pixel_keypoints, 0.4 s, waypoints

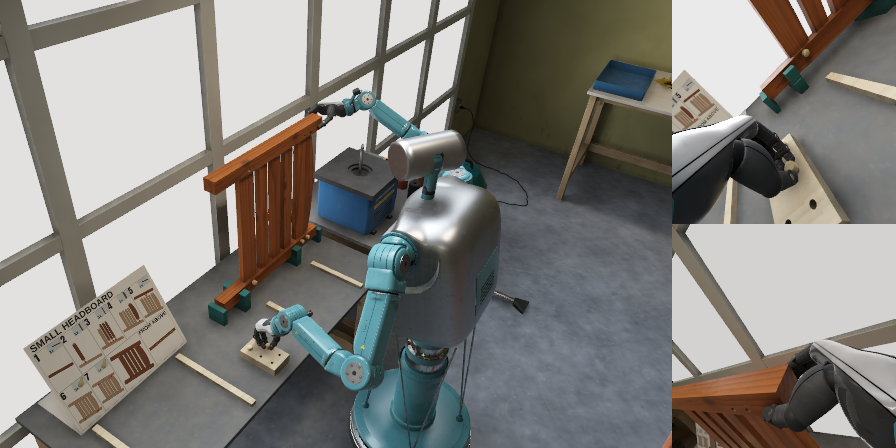R -82 -360 2067, -52 72 -46, -85 -35 40, 38, tips 15 18 124, 20 71 126, 5 71 125. L -219 390 1862, -6 81 59, 84 35 -41, 8, tips 14 -35 123, 22 -60 126, 4 -55 123. Base. Camera 1474, 6 -81 -59

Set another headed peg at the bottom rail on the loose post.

R494318500481352502472347499t502539487i499476492m500483493 L431637498434679499429674497t506476490i498522490m501503498 B500500500
